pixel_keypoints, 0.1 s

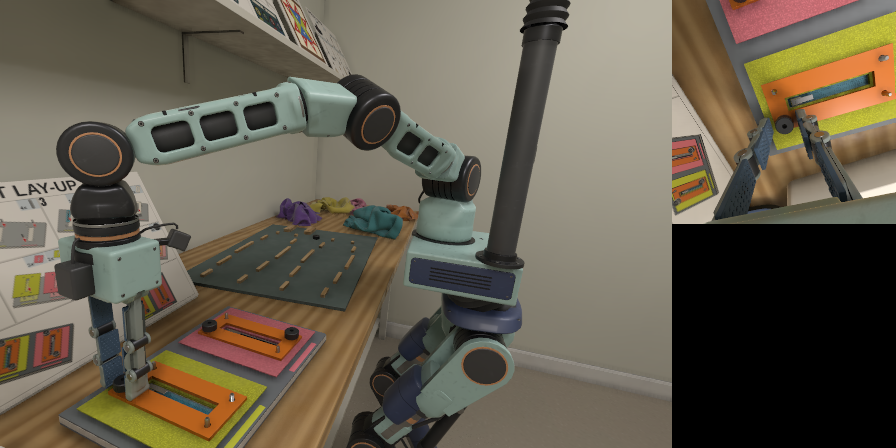R -275 194 434, -6 97 24, 91 15 -38, 36. Base. Camera 359, 6 -97 -24

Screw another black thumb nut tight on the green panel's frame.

R279594500266720472310722528
